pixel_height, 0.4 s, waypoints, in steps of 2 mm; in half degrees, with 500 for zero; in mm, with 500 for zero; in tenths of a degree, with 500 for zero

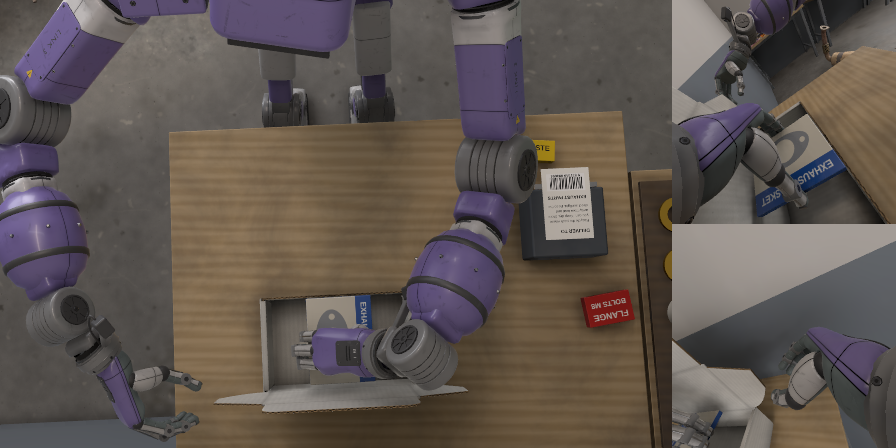R -216 1099 -145, 84 53 -10, -12 0 -99, 32, tips 15 23 124, 21 70 125, 4 70 125, -13 71 122. L -2 1143 -57, 0 100 0, 100 0 6, 95, tips 16 11 124, 21 -99 125, 4 -99 125, -13 -100 121. Base. Camera 2057, -1 99 10, 100 1 0

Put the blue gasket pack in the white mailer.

R189402479500500500501t500500500i500500500m500500500r500500500 L337341441500501500485t500487503i500508501m500505500r500501500 B500500500
